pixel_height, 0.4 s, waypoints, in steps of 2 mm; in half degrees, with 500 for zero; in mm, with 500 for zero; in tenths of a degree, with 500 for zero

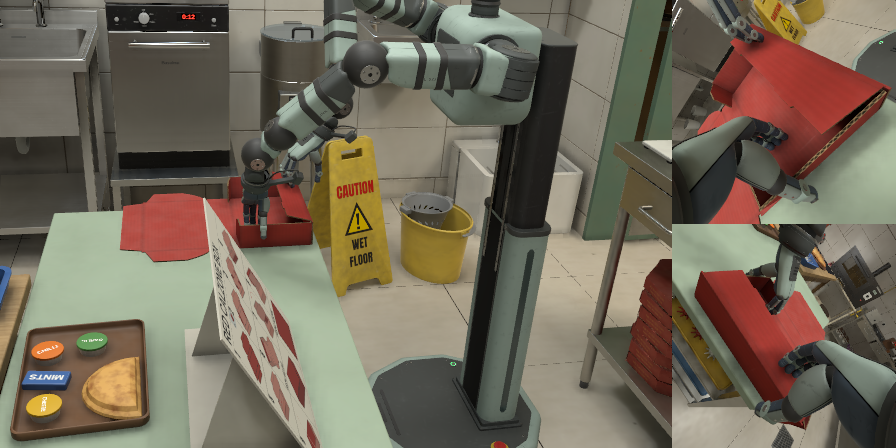R -42 734 1731, 6 100 2, -93 6 -37, 53, tips 13 5 104, 18 70 105, 3 71 105, -11 74 102. L -130 786 1553, 8 95 -31, 23 -32 -92, 69, tips 12 3 105, 18 -77 107, 3 -79 105, -10 -81 102. Base. Camera 1674, 2 44 90, 100 -5 0

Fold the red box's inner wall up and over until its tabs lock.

R299187460501500499495t500504500i500499500m500499501r500496500 L261236437497500498494t501495501i500494500m500504501r500504500 B500500500
